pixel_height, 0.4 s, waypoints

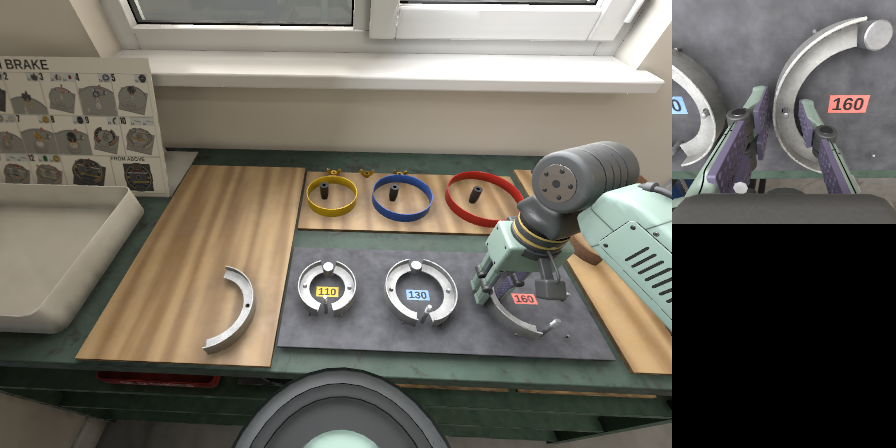R 270 449 251, 0 100 0, 100 0 -5, 29. Base. Camera 490, 0 74 67, 100 0 0

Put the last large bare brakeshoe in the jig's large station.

R495271099500500500511 B500500500
